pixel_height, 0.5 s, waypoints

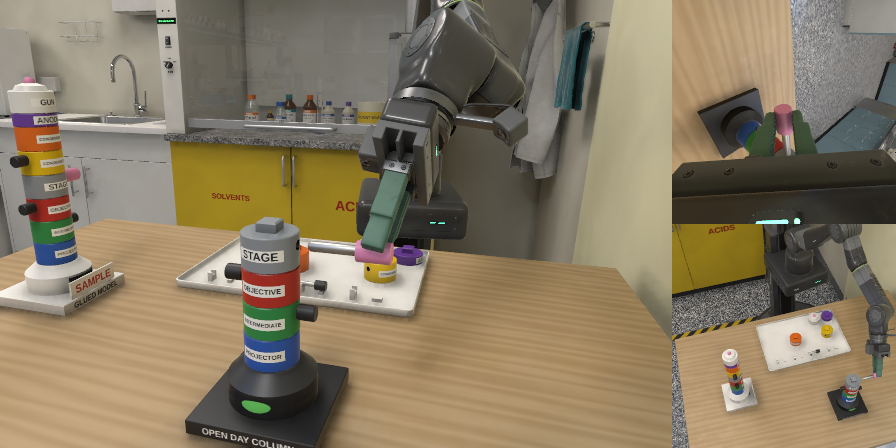R 39 142 418, -33 74 -58, -20 -66 -73, 18. Base. Camera 331, 0 28 96, 100 -1 0

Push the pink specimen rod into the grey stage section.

R366241189500499501499 B500500500
